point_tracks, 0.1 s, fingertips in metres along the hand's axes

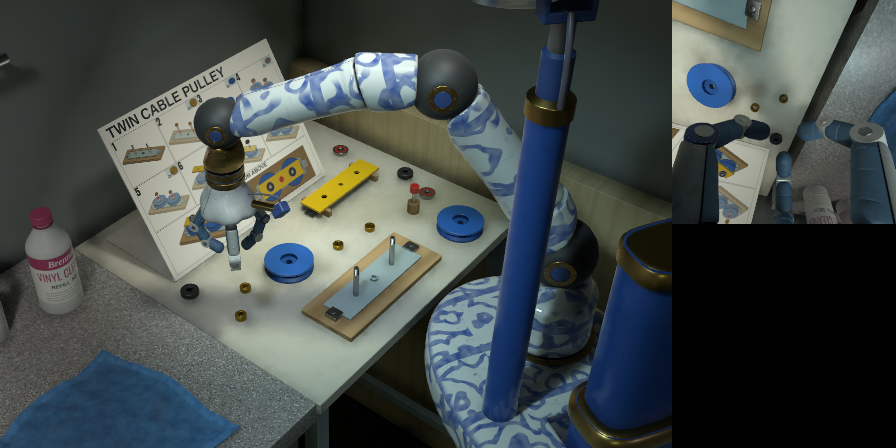R -166 49 1507, 1 78 63, -77 41 -49, 34, tips 0 -25 133, 21 12 132, -22 12 132. Base. Camera 1130, 0 -78 -63
0: (226.2, 194.3, 1.432)
1: (246.1, 246.5, 1.521)
2: (218.7, 260.6, 1.494)
3 thumb: (0.000, -0.025, 0.133)
4 index: (0.021, 0.012, 0.132)
5 middle: (-0.022, 0.012, 0.132)
base: (0.000, 0.000, 0.000)

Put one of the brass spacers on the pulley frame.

0: (229.3, 222.3, 1.467)
1: (248.4, 271.7, 1.555)
2: (221.4, 286.0, 1.529)
4 index: (0.022, 0.012, 0.132)
